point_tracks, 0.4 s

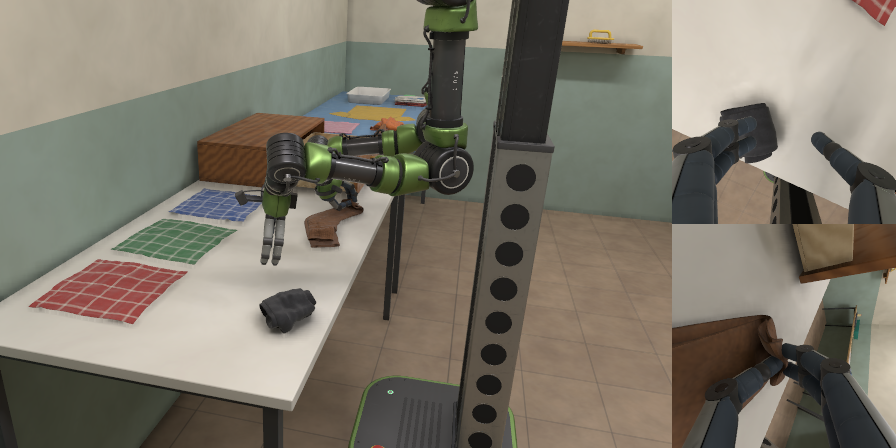R 46 -78 1822, 59 32 74, 43 -90 6, 0, tips 0 -9 145, 12 4 147, -12 5 147. L -143 56 1215, -17 92 34, -15 -37 92, 59, tips 0 39 146, 12 -38 147, -12 -38 146. Base. Camera 642, 3 -93 -37
0: (327.0, 184.9, 1.732)
1: (347.9, 201.5, 1.821)
2: (350.5, 195.9, 1.822)
3: (0.000, -0.009, 0.145)
4: (0.012, 0.004, 0.147)
5: (-0.012, 0.005, 0.147)
10: (275.7, 196.5, 1.174)
11: (267.6, 241.7, 1.252)
12: (269.2, 256.9, 1.179)
13: (0.000, 0.039, 0.146)
14: (0.012, -0.038, 0.147)
15: (-0.012, -0.038, 0.146)
base: (0.000, 0.000, 0.000)

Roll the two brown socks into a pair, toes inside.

0: (325.4, 187.6, 1.730)
1: (346.9, 203.1, 1.819)
2: (349.5, 197.4, 1.820)
3: (0.000, 0.022, 0.125)
4: (0.012, -0.022, 0.132)
5: (-0.012, -0.021, 0.132)
10: (275.8, 196.5, 1.174)
11: (267.6, 241.7, 1.252)
12: (269.2, 257.0, 1.179)
